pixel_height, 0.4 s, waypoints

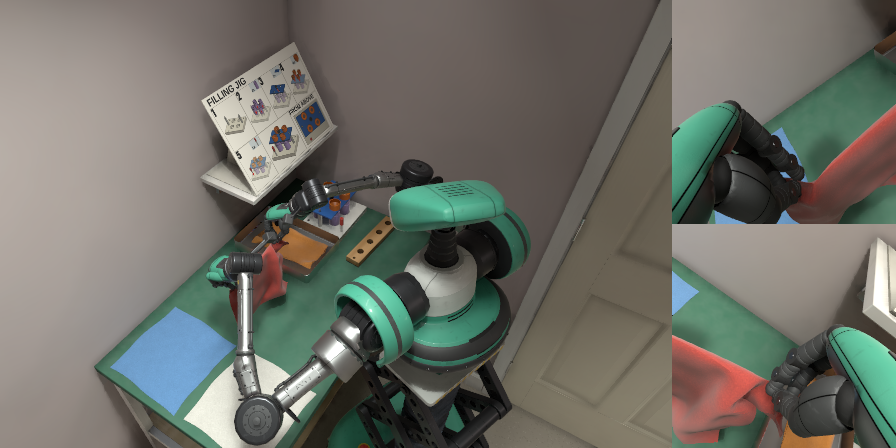R -155 1025 979, -6 99 -9, -88 -1 47, 0, tips 16 49 120, 24 53 124, 5 53 124, -10 43 56, -22 42 51. L -258 1033 825, 6 99 11, 81 1 -59, 0, tips 14 -33 123, 23 -44 124, 4 -43 120, -10 -43 56, -22 -42 51. Base. Camera 1273, 1 70 71, 100 -1 0

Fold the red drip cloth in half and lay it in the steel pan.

R284247218494500487501t502516491i497489495m500490494r500500500l500500501 L243290217491501489500t503476490i495511495m501503498r500500500l501501500 B500500500
